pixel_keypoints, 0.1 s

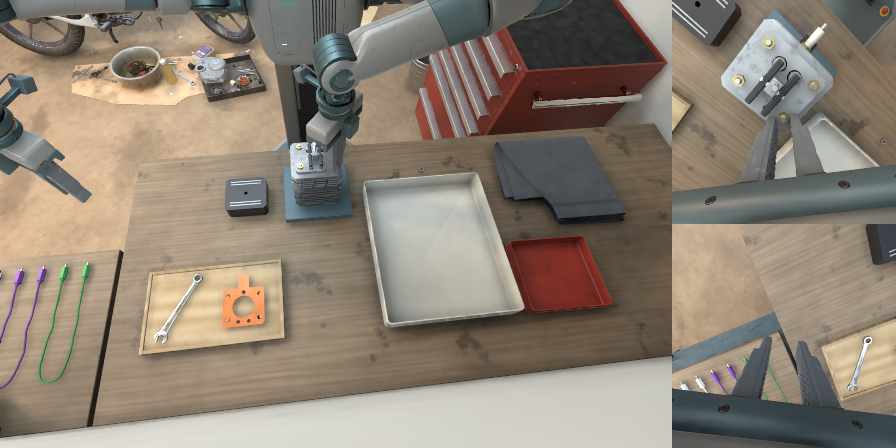R -526 -66 673, -2 44 90, 91 38 -16, 33. L -4 -140 769, -2 44 90, 55 -74 38, 18. Base. Camera 813, 2 -44 -90

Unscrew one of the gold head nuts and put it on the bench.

R191393500229442500249456500 L497353499503402497491415501 B500500500
